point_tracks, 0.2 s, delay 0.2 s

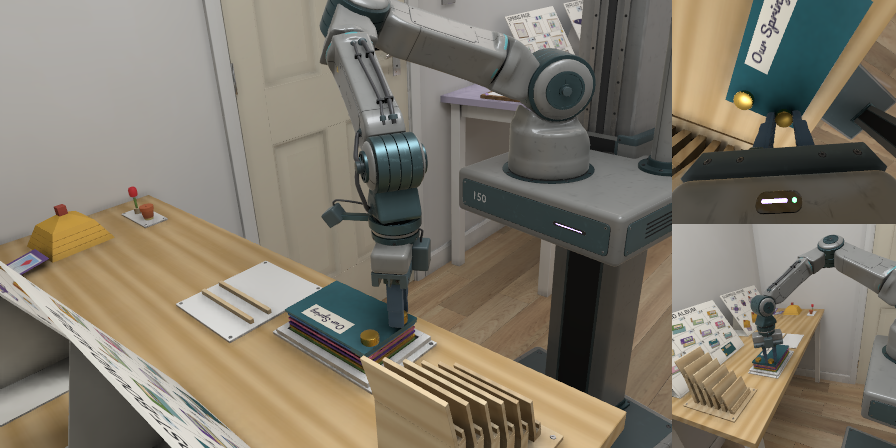R 89 125 799, 8 91 42, 26 -42 87, 24. Base. Camera 515, -9 -91 -41
0: (394.5, 235.2, 0.749)
1: (394.8, 319.6, 0.780)
2: (400.0, 302.2, 0.818)
base: (0.000, 0.000, 0.000)

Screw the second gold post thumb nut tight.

0: (394.4, 235.6, 0.748)
1: (391.5, 313.3, 0.794)
2: (404.1, 309.3, 0.801)
